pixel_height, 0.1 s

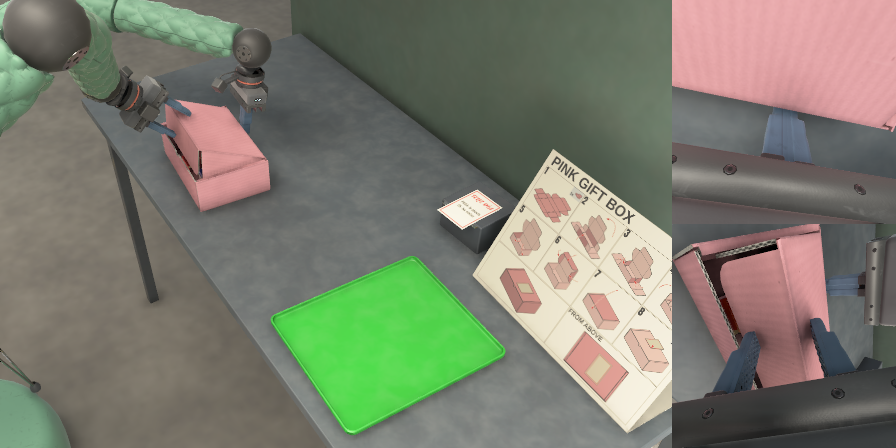R -369 942 1421, 62 71 33, 62 -70 34, 51. L -228 1009 1493, -16 98 -8, -47 0 89, 0. Base. Camera 1077, 0 66 75, 100 1 0

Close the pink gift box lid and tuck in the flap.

R176125124494500510507 L244127068 B500500500
